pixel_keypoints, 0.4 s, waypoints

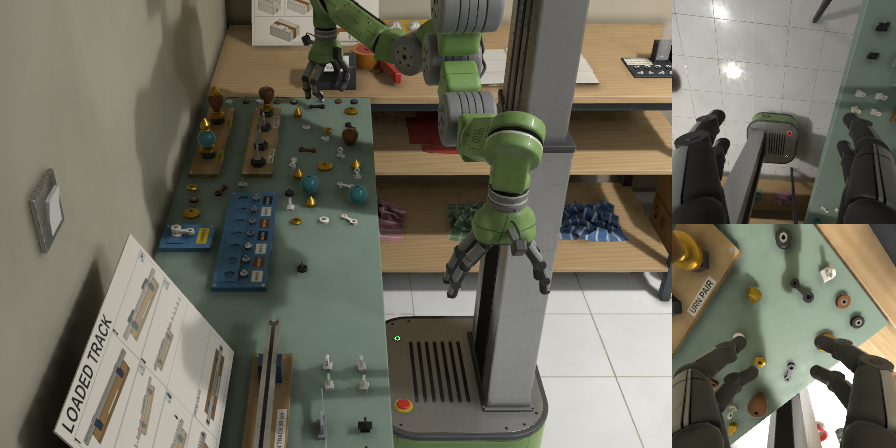R -26 -361 2215, 1 83 55, 72 -39 58, 75, tips 19 -49 147, 18 41 144, -18 38 140, -18 -39 141. L 257 93 1310, 0 83 56, -100 4 -5, 126, tips 18 74 147, 18 -74 147, -18 -74 147, -18 74 147. Base. Camera 1016, -1 -83 -56

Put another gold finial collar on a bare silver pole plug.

R513244522504310526522300516t500515487i500487486m500490489r500510489 L666492500613587500703582500 B500500500
